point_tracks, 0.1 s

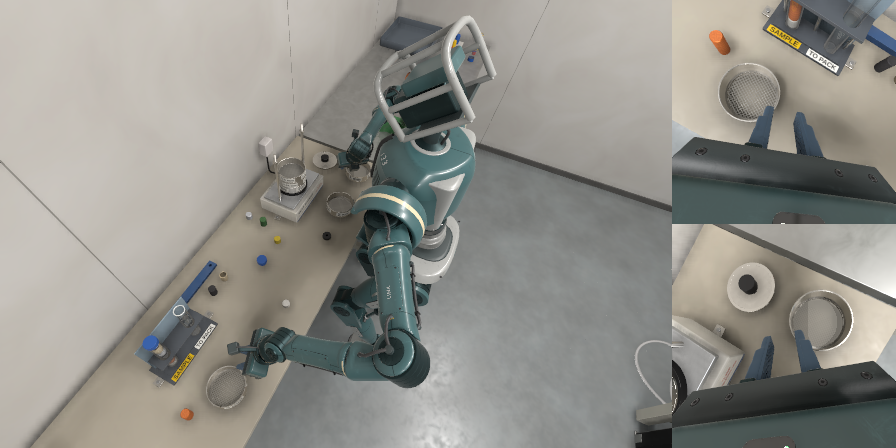R 44 -233 1401, -18 11 98, 96 -18 20, 30. L -249 365 952, -60 42 68, 12 -79 60, 30. Base. Camera 1085, 4 -59 -81
0: (353.1, 155.6, 1.284)
1: (340.1, 165.4, 1.397)
2: (352.2, 163.6, 1.406)
10: (263.0, 350.3, 0.870)
11: (245.3, 348.9, 0.967)
12: (240.2, 367.6, 0.937)
base: (0.000, 0.000, 0.000)

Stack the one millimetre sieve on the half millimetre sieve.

0: (353.1, 155.6, 1.284)
1: (340.1, 165.4, 1.397)
2: (352.3, 163.6, 1.407)
10: (263.2, 352.9, 0.866)
11: (245.1, 351.5, 0.962)
12: (240.2, 370.4, 0.933)
